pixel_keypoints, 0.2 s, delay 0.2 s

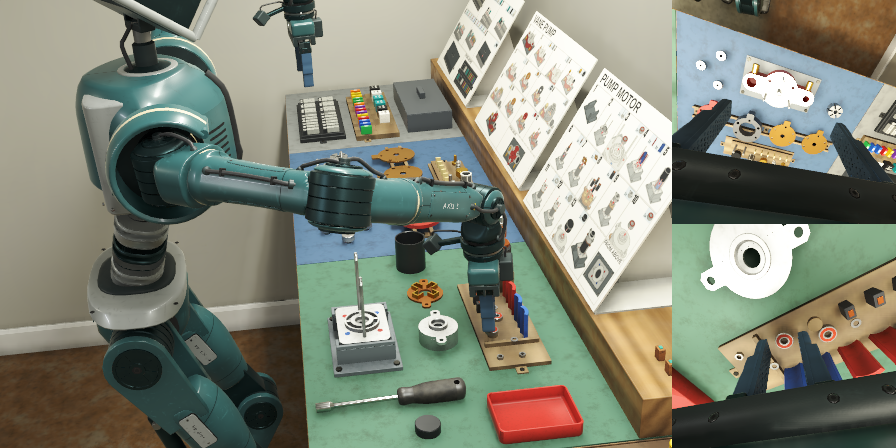R 253 155 1437, 15 89 43, 18 -45 87, 31. L -67 -325 1868, 8 89 45, -15 -43 89, 110. Base. Camera 845, -8 -89 -45

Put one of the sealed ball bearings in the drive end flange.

R647545497657650499647626500 L463191500 B500500500
